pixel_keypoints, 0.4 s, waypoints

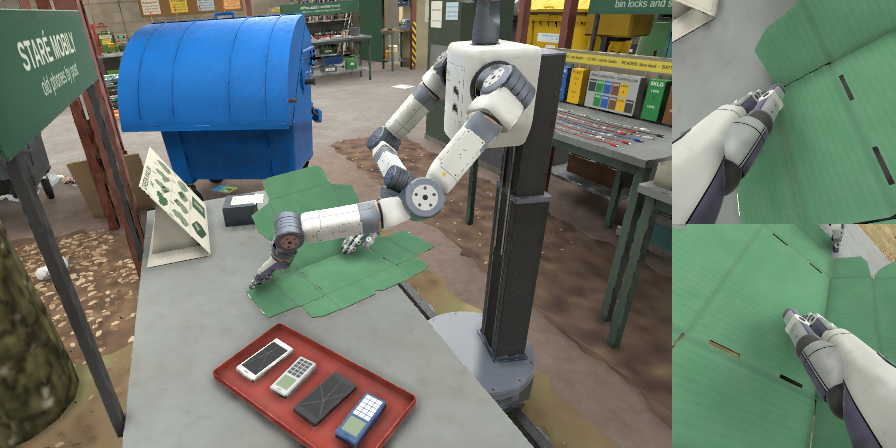R 126 73 1386, 12 87 47, -90 30 -33, 29, tips 55 104 74, 27 143 96, 4 153 102, -17 144 98, -39 121 88. L -131 185 1184, 21 93 30, 69 8 -72, 30, tips 56 -104 74, 27 -144 97, 4 -154 102, -18 -145 97, -40 -121 88. Base. Camera 1499, -6 -89 -45

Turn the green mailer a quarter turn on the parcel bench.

R531479514541523516528533513t500499500i500500501m500501500r500500500l500502497 L458559445474626447464621444m500500500r500500501l499498497 B500500500
